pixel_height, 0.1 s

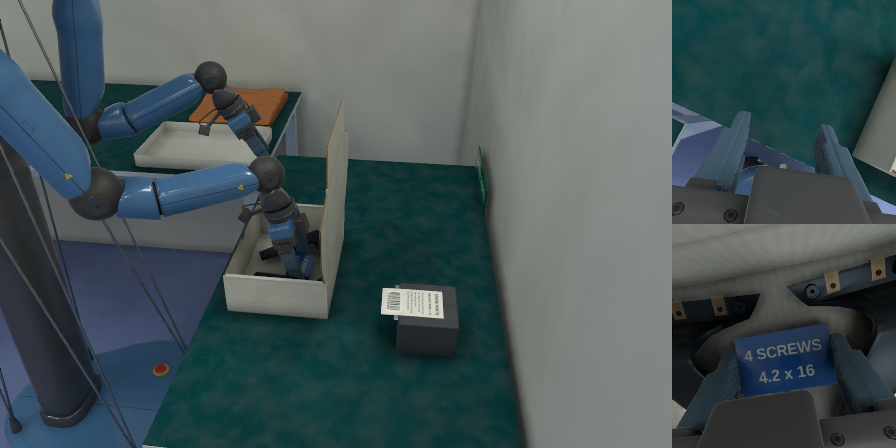R -79 775 1036, 28 96 -4, -13 0 -99, 79. L -184 658 1346, 49 87 1, 16 -9 -98, 58. Base. Camera 802, 0 55 84, 100 0 0

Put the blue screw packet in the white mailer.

R299262025500500500515 L263151143500500500500 B500500500
